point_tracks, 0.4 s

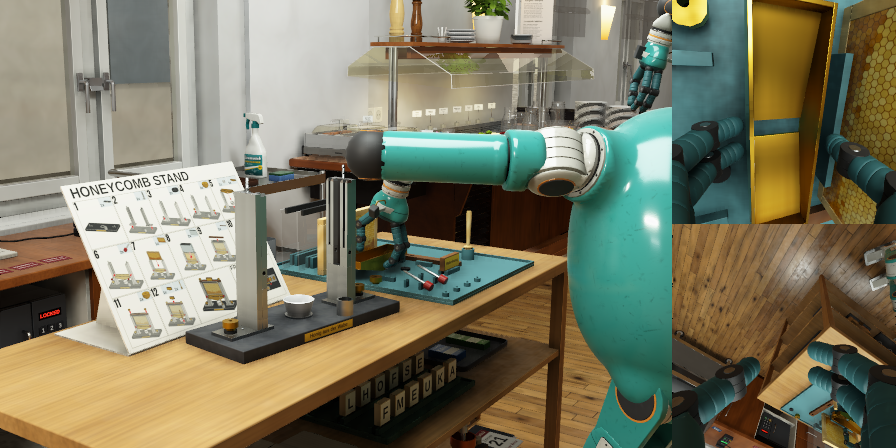R 726 -293 2097, -25 90 35, 2 37 -93, 38, tips 0 -28 145, 12 27 147, -12 27 147. L 88 65 1927, -26 90 36, -77 -41 48, 66, tips 0 42 145, 12 -41 146, -12 -41 146. Base. Camera 480, 0 -98 -19
0: (653.7, 53.8, 2.055)
1: (630.8, 99.0, 2.124)
2: (639.0, 104.8, 2.070)
3: (0.000, -0.028, 0.145)
4: (0.012, 0.027, 0.147)
5: (-0.012, 0.027, 0.147)
10: (389.9, 203.4, 1.884)
11: (359.6, 244.1, 1.948)
12: (390.2, 260.7, 1.906)
13: (0.000, 0.042, 0.145)
14: (0.012, -0.041, 0.146)
15: (-0.012, -0.041, 0.146)
base: (0.000, 0.000, 0.000)

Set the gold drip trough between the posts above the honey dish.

0: (652.9, 53.3, 2.054)
1: (630.1, 98.6, 2.123)
2: (638.2, 104.3, 2.069)
5: (-0.012, 0.028, 0.147)
10: (389.3, 203.5, 1.884)
11: (362.9, 246.2, 1.942)
12: (385.9, 258.6, 1.911)
13: (0.000, 0.027, 0.143)
14: (0.012, -0.029, 0.145)
15: (-0.012, -0.029, 0.145)
